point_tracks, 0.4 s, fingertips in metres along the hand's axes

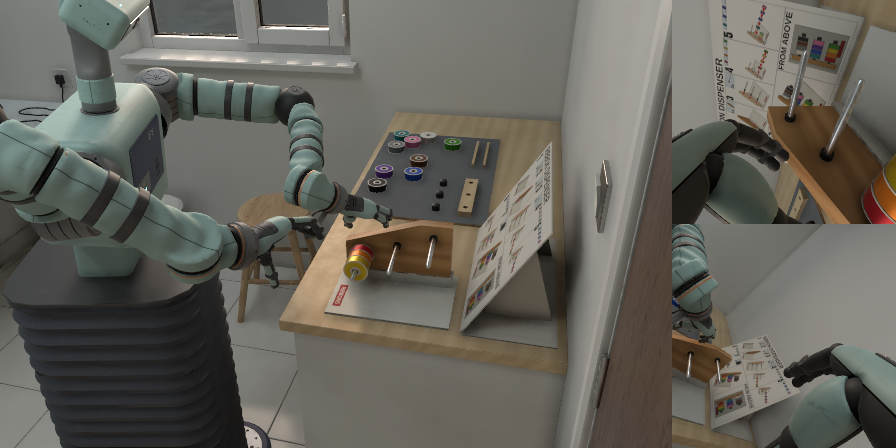R -63 51 977, 40 55 73, 60 -76 24, 81, tips 13 -10 103, 18 89 104, 3 90 105. L 68 -1 1376, 18 36 92, -98 6 17, 65, tips 13 0 104, 18 -78 105, 4 -78 105. Base. Camera 875, -5 -86 -51
0: (255.1, 211.6, 0.889)
1: (273.0, 281.8, 0.965)
2: (313.8, 231.1, 0.989)
3 thumb: (0.013, -0.010, 0.103)
4 index: (0.018, 0.089, 0.104)
5 middle: (0.003, 0.090, 0.105)
10: (358.5, 201.0, 1.266)
11: (347.3, 223.8, 1.383)
12: (386.3, 221.3, 1.369)
13 thumb: (0.013, 0.000, 0.104)
14 index: (0.018, -0.078, 0.105)
15 middle: (0.004, -0.078, 0.105)
base: (0.000, 0.000, 0.000)

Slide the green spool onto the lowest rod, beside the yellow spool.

0: (254.8, 212.0, 0.889)
1: (272.8, 282.2, 0.964)
2: (313.6, 231.5, 0.988)
10: (371.6, 156.8, 1.302)
11: (361.4, 194.7, 1.405)
12: (399.2, 184.8, 1.398)
15 middle: (0.004, -0.077, 0.105)
base: (0.000, 0.000, 0.001)
